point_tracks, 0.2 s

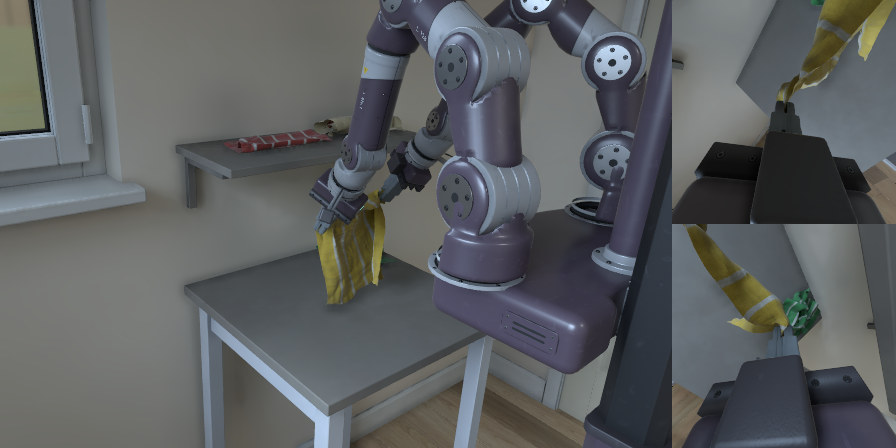R 111 -66 1250, -46 57 68, -21 -81 54, 3. L -26 1 1135, -33 55 76, 78 62 -11, 2. Base. Camera 1407, 5 -94 -35
0: (415.8, 158.1, 1.168)
1: (386.6, 197.3, 1.244)
2: (384.0, 189.2, 1.256)
10: (342.2, 187.8, 1.043)
11: (326.2, 227.1, 1.134)
12: (317.7, 220.4, 1.136)
base: (0.000, 0.000, 0.000)

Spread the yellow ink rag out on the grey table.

0: (411.9, 162.2, 1.178)
1: (383.4, 200.4, 1.255)
2: (381.1, 193.3, 1.266)
10: (335.3, 175.2, 1.043)
11: (318.8, 216.3, 1.132)
12: (311.5, 209.6, 1.135)
